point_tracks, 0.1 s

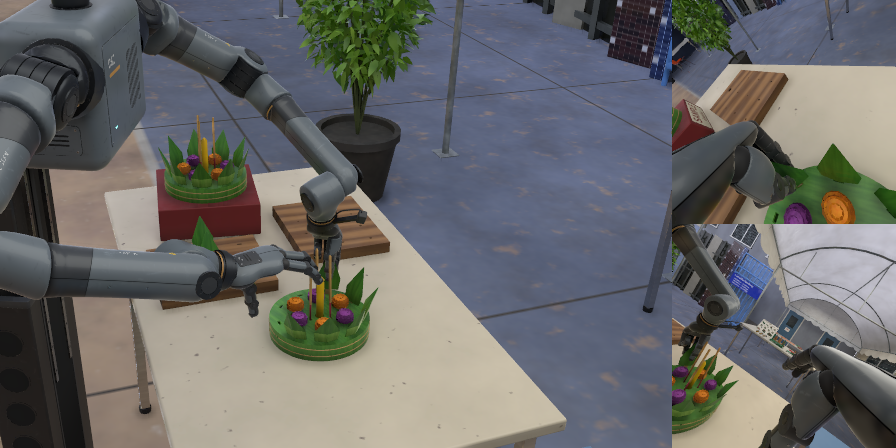R -96 113 1420, 36 62 70, 79 -60 12, 96, tips 17 -13 122, 29 106 123, 6 107 125, -18 107 121. L -13 108 1830, -5 98 21, -11 20 -97, 3, tips 17 -35 123, 24 -54 126, 6 -55 124, -14 -43 56. Base. Camera 1038, 3 -88 -47
0: (249.5, 246.8, 1.336)
1: (252.7, 308.8, 1.413)
2: (306.3, 268.0, 1.427)
3: (0.017, -0.013, 0.122)
4: (0.029, 0.106, 0.123)
5: (0.006, 0.107, 0.125)
6: (-0.018, 0.107, 0.121)
10: (331.8, 219.0, 1.804)
11: (328.3, 273.0, 1.818)
12: (329.6, 270.3, 1.841)
13: (0.017, -0.035, 0.123)
14: (0.024, -0.054, 0.126)
15: (0.006, -0.055, 0.124)
16: (-0.014, -0.043, 0.056)
base: (0.000, 0.000, 0.000)

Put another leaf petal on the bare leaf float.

0: (249.5, 246.9, 1.336)
1: (252.8, 308.8, 1.413)
2: (306.3, 268.0, 1.427)
4: (0.029, 0.106, 0.124)
10: (331.8, 221.1, 1.807)
11: (328.4, 274.7, 1.822)
12: (329.5, 272.4, 1.842)
13: (0.020, -0.055, 0.116)
14: (0.023, -0.041, 0.121)
15: (0.006, -0.046, 0.119)
